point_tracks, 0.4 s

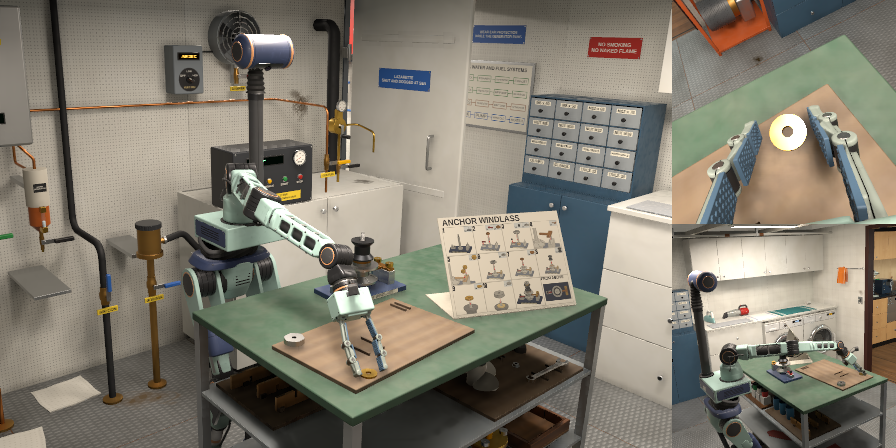R 77 333 1544, 28 89 -35, -89 10 -44, 57. Base. Camera 1640, 3 -96 -28
0: (353.1, 315.8, 1.587)
1: (381.6, 360.4, 1.561)
2: (353.4, 366.8, 1.527)
base: (0.000, 0.000, 0.000)

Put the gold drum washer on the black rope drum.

0: (353.3, 316.4, 1.587)
1: (379.4, 361.7, 1.559)
2: (355.5, 367.1, 1.530)
